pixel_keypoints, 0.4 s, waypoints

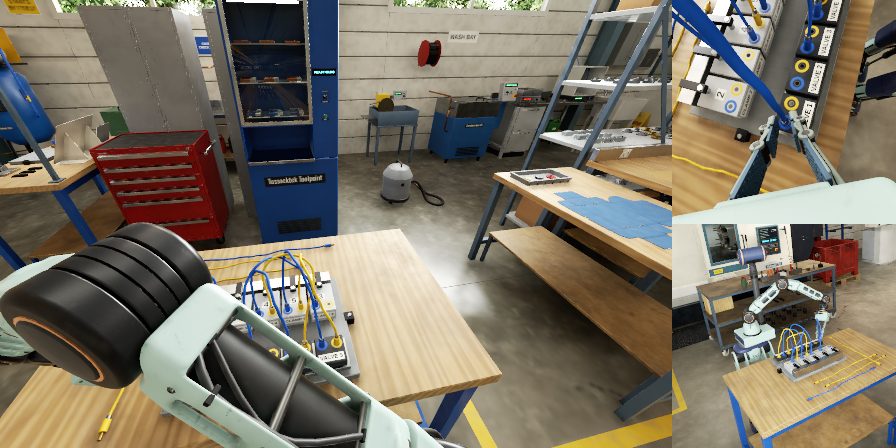R -355 306 568, 36 54 76, 65 44 -62, 21. Base. Head -12 33. Camera 670, 0 -83 -55

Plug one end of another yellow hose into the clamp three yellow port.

R279691479332694483337715482 B500500500
